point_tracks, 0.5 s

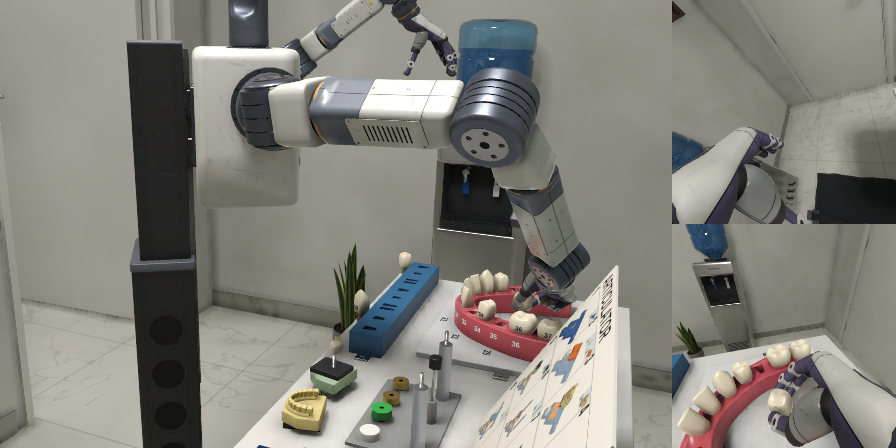R 353 144 1256, -38 60 71, 80 -18 58, 22, tips 16 28 124, 24 66 125, 6 65 125, -10 41 58, -22 41 52. L 232 -377 1654, -2 96 27, -98 4 -21, 96, tips 15 12 123, 21 -106 124, 4 -106 125, -13 -107 122, -28 -104 102. Base. Camera 534, 2 -96 -27
0: (562.8, 264.4, 1.171)
1: (516.1, 302.8, 1.244)
2: (530.4, 297.2, 1.268)
3: (0.016, 0.028, 0.124)
4: (0.024, 0.066, 0.125)
5: (0.006, 0.065, 0.125)
6: (-0.010, 0.041, 0.058)
7: (-0.022, 0.041, 0.052)
10: (432.0, 19.2, 1.621)
11: (406.7, 69.9, 1.642)
12: (451.3, 70.3, 1.666)
13: (0.015, 0.012, 0.123)
14: (0.021, -0.106, 0.124)
15: (0.004, -0.106, 0.125)
16: (-0.013, -0.107, 0.122)
17: (-0.028, -0.104, 0.102)
base: (0.000, 0.000, 0.000)

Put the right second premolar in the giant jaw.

0: (562.6, 265.3, 1.171)
1: (515.0, 304.0, 1.242)
2: (531.1, 297.8, 1.270)
3: (0.016, 0.025, 0.124)
4: (0.024, 0.069, 0.126)
5: (0.007, 0.068, 0.125)
7: (-0.021, 0.041, 0.052)
10: (432.1, 19.3, 1.622)
11: (406.7, 69.9, 1.642)
12: (451.4, 70.4, 1.666)
